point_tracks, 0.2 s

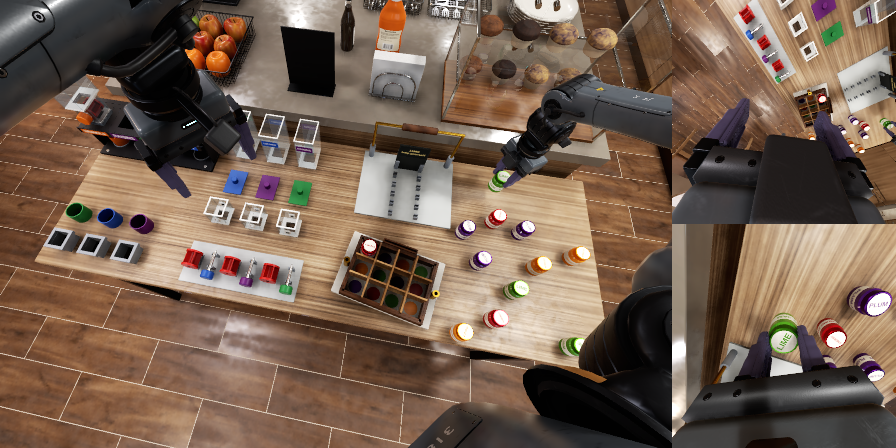R 475 -135 867, 0 40 92, 39 84 -37, 38. L -170 -81 431, 0 40 91, 80 -55 24, 94. Base. Camera 1606, 0 -40 -91
0: (527.7, 148.7, 0.757)
1: (497.3, 167.2, 0.878)
2: (509.4, 183.4, 0.856)
10: (172.5, 99.3, 0.321)
11: (249.1, 145.5, 0.445)
12: (176.4, 186.5, 0.417)
base: (0.000, 0.000, 0.000)

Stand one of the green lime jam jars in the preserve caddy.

0: (521.6, 151.2, 0.730)
1: (495.0, 175.5, 0.843)
2: (499.3, 181.3, 0.836)
10: (172.5, 99.3, 0.322)
11: (249.0, 145.4, 0.445)
12: (176.4, 186.5, 0.418)
